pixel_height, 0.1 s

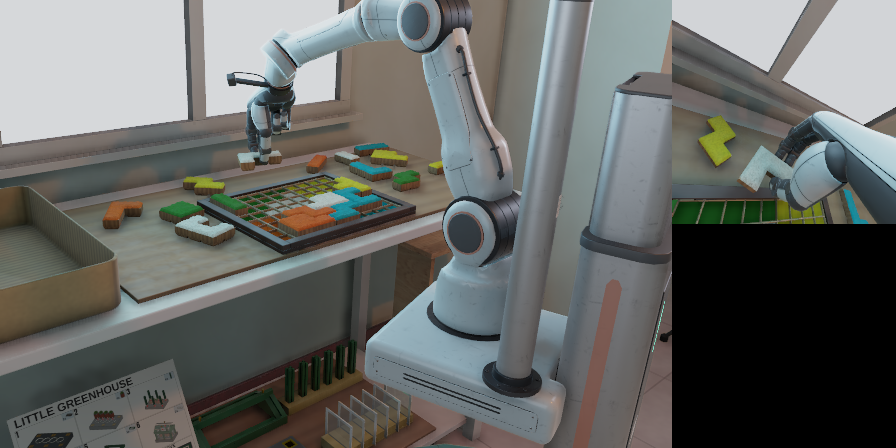R -161 466 1614, 1 100 1, -31 -1 95, 28, tips 22 42 176, 34 92 178, 9 91 178, -14 61 79, -31 59 73. Base. Camera 570, 2 37 93, 100 -4 0

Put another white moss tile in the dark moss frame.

R264153105499482500485t501517496i499493498m500491497r500500499l501500500
